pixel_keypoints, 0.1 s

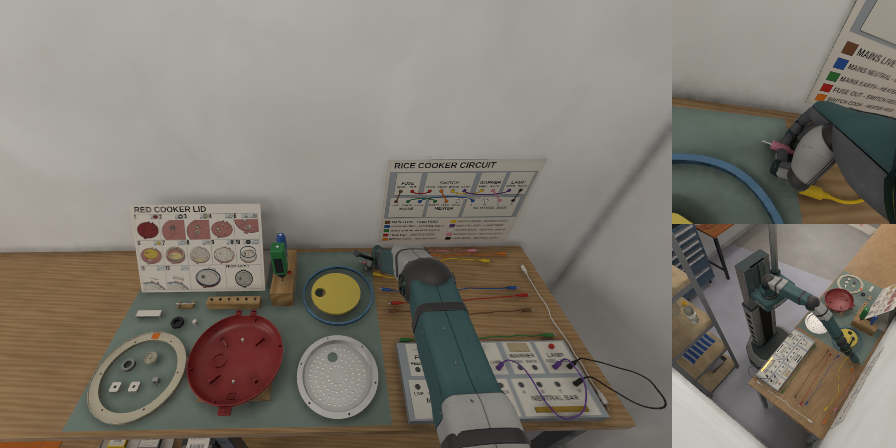R 116 152 1163, -36 57 74, 43 -60 68, 1, tips 17 34 106, 19 56 108, 6 44 69. Base. Camera 883, 0 -75 -66

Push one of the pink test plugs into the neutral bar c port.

R548540497530561504531558497t500502499i500498499m500500501 B500500500
